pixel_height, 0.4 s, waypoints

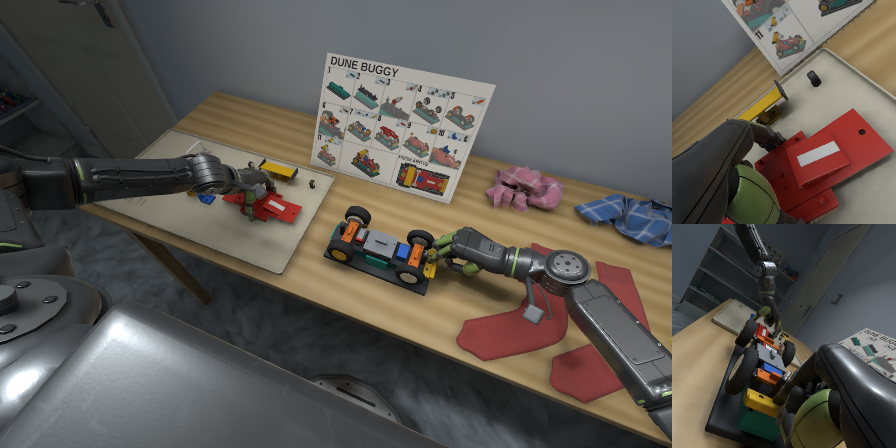R 215 564 302, -52 82 22, -69 -56 46, 0, tips 21 44 80, 17 52 126, 6 43 75, -10 40 66, -22 39 60. L -200 604 499, 0 100 0, -36 0 -93, 88, tips 15 3 125, 24 -101 126, 6 -100 126, -10 -40 63, -21 -39 57. Base. Head 22 55. Camera 624, 0 81 58, 100 0 0

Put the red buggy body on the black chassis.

R432260058497500498500t500499499i502488495m500500500r500500500l500500500 L259197039501500500485t500489501i499508501m500507500r500500497l500500497 B500500500 E497499
